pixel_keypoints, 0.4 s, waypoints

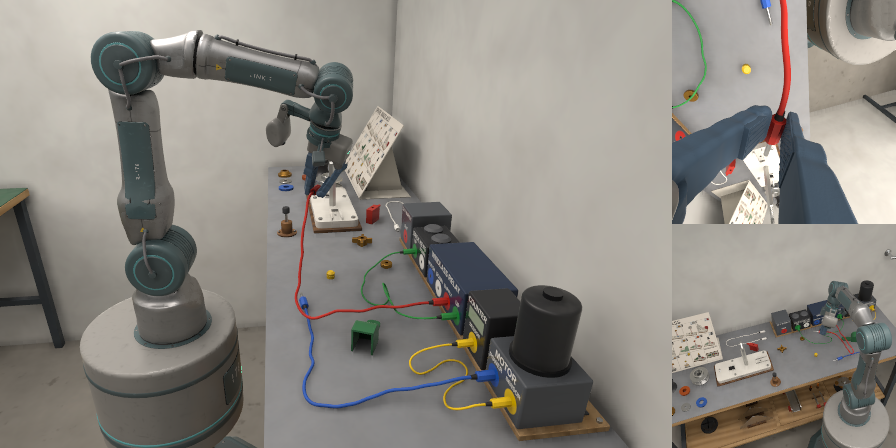R -54 -81 1048, -20 72 66, -91 -39 15, 15. Base. Camera 586, 0 -92 -40

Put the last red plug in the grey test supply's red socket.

R520327454516403461508397463
